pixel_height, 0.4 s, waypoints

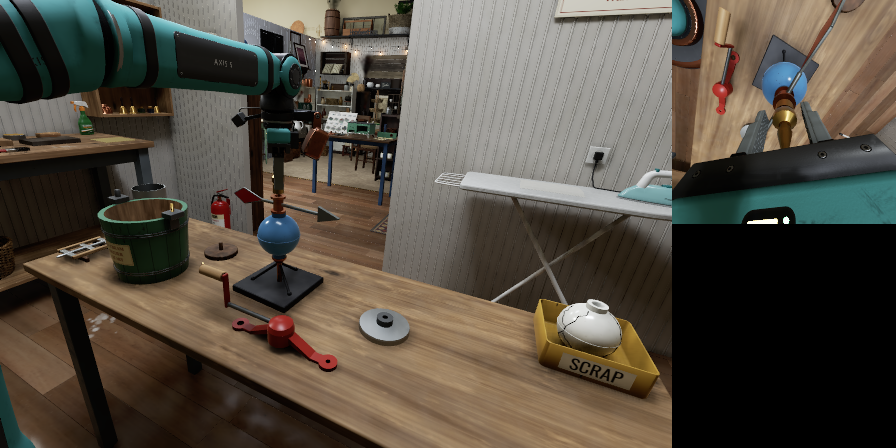R -125 186 735, 0 100 0, -20 0 98, 46. Camera 471, 2 36 93, 100 -5 0

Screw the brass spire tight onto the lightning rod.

R277181285501385500500
